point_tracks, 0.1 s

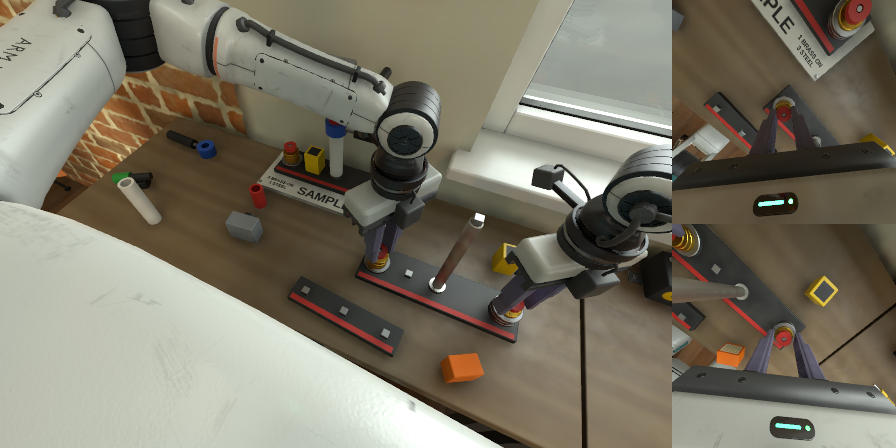R 279 122 476, 0 59 81, 98 -15 12, 37. L 76 44 530, 0 59 81, 85 -43 31, 25. Base. Head 28 54. Camera 516, 0 -59 -81
0: (561.0, 264.1, 0.379)
1: (497.8, 304.5, 0.472)
2: (531.3, 297.9, 0.479)
10: (389.0, 204.2, 0.433)
11: (389.4, 242.5, 0.537)
12: (368.4, 254.4, 0.523)
base: (0.000, 0.000, 0.000)
head: (0.487, 0.943)

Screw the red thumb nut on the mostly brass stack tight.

0: (560.9, 264.1, 0.379)
1: (508.6, 302.4, 0.475)
2: (520.4, 300.1, 0.477)
10: (389.0, 204.1, 0.433)
11: (383.6, 245.7, 0.533)
12: (374.4, 251.0, 0.527)
